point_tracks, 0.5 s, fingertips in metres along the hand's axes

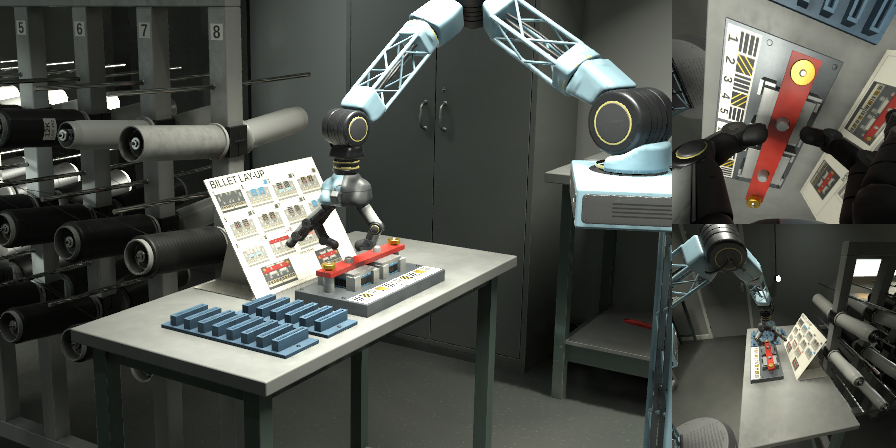R 24 56 2206, 1 97 23, -94 -7 32, 38, tips 0 -32 158, 30 124 157, 0 29 160, -30 125 156. Base. Camera 1509, 0 -98 -22
0: (345.4, 196.0, 2.179)
1: (357.8, 248.5, 2.197)
2: (333.7, 246.6, 2.216)
3 thumb: (0.000, -0.032, 0.158)
4 index: (0.030, 0.124, 0.157)
5 middle: (0.000, 0.029, 0.160)
6 ring: (-0.030, 0.125, 0.156)
base: (0.000, 0.000, 0.000)

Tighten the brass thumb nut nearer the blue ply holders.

0: (326.8, 212.0, 2.126)
1: (340.1, 264.3, 2.157)
2: (314.2, 265.2, 2.150)
6 ring: (-0.030, 0.125, 0.157)
